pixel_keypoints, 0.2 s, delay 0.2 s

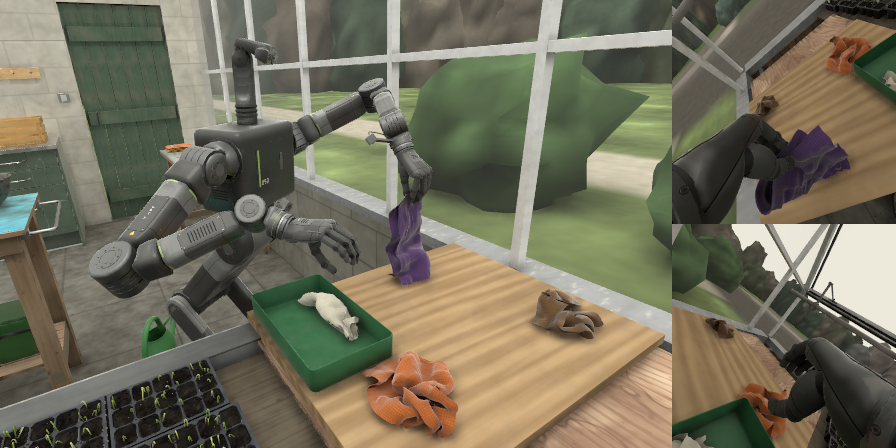R 16 81 859, 58 81 13, 75 -47 -46, 50, tips 15 14 124, 21 79 125, 4 79 126, -12 80 122, -27 81 109. L 216 -72 1151, 0 91 41, -58 -33 74, 0, tips 15 -38 125, 22 -52 126, 3 -50 126, -13 -47 122, -28 -49 110. Base. Camera 1379, -4 -93 -36

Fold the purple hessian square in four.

R474488500493566502520543498t500500500i500500500m500500500r500500500l500500500 L566413536564470530569473530t501484495i498509496m501506497r500499500l500500500 B500500500
